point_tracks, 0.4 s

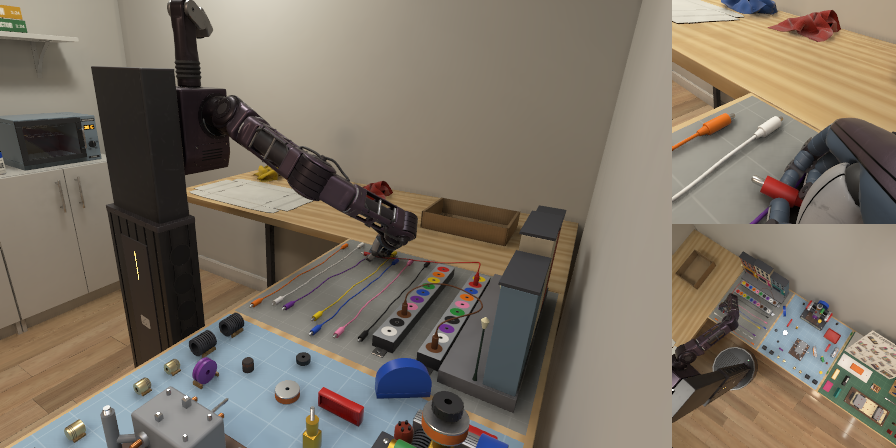R 92 98 1163, -51 75 42, 26 -33 91, 1, tips 15 29 89, 16 48 91, 5 36 59, -8 34 53, -18 33 48. Base. Camera 490, 3 -94 -35
0: (391.0, 226.0, 1.112)
1: (366.4, 258.8, 1.153)
2: (367.8, 255.8, 1.172)
3: (0.015, 0.029, 0.089)
4: (0.016, 0.048, 0.091)
5: (0.005, 0.036, 0.059)
6: (-0.008, 0.034, 0.053)
7: (-0.018, 0.033, 0.048)
base: (0.000, 0.000, 0.000)

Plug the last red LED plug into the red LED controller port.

0: (391.2, 225.5, 1.110)
1: (366.5, 258.3, 1.152)
2: (367.8, 255.5, 1.170)
3: (0.016, 0.037, 0.086)
4: (0.018, 0.039, 0.087)
5: (0.005, 0.036, 0.055)
6: (-0.008, 0.034, 0.051)
7: (-0.017, 0.033, 0.045)
